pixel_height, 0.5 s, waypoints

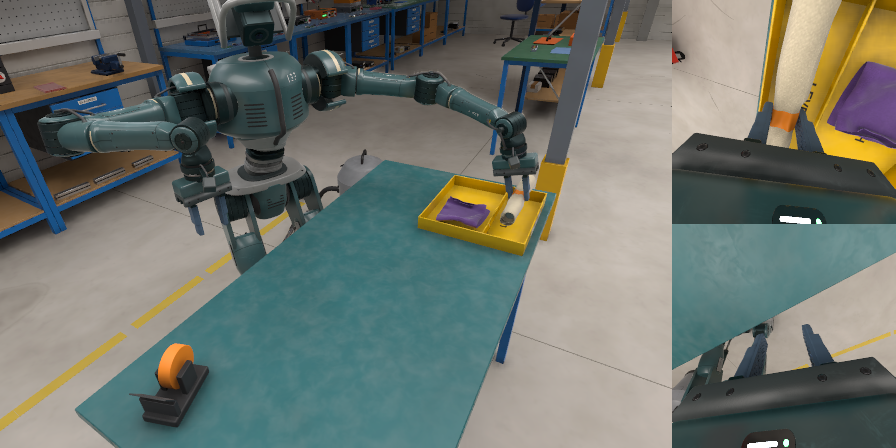R -306 490 802, 0 100 -1, -73 -1 -68, 50. L 495 596 1058, 22 96 -14, -82 26 51, 31. Base. Camera 693, -3 53 85, 100 5 0

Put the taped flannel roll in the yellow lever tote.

R211223203 L514213037500500500494 B500500500
